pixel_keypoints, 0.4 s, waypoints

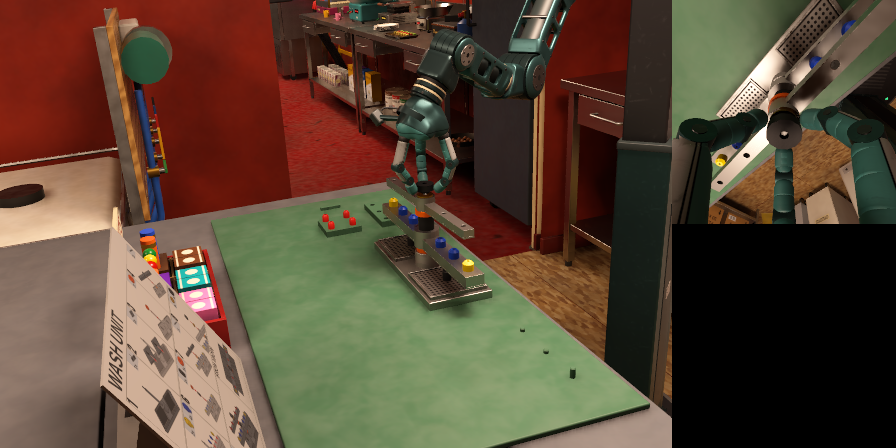R 163 -75 1292, 8 93 37, 87 -25 43, 36, tips 0 -26 152, 23 13 152, -23 13 153. Base. Camera 1487, -9 -93 -37

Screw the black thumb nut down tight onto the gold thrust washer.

R584343501579440508596437493t500517493i479488489m521488489 B500500500
